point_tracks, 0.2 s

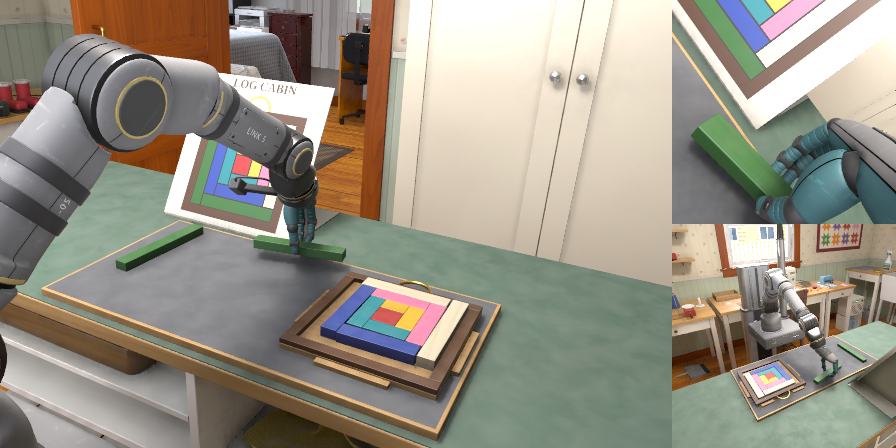R -61 31 984, -4 92 40, 27 -37 89, 20, tips 13 22 104, 18 54 106, 3 54 105. Base. Camera 466, 4 -92 -39
0: (299.4, 173.3, 0.936)
1: (294.7, 246.8, 0.966)
2: (302.4, 237.2, 1.001)
3: (0.013, 0.022, 0.104)
4: (0.018, 0.054, 0.106)
5: (0.003, 0.054, 0.105)
base: (0.000, 0.000, 0.000)

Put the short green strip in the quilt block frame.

0: (308.5, 164.9, 0.887)
1: (304.3, 240.4, 0.924)
2: (309.7, 234.3, 0.946)
3: (0.014, 0.030, 0.102)
4: (0.017, 0.048, 0.104)
5: (0.003, 0.051, 0.105)
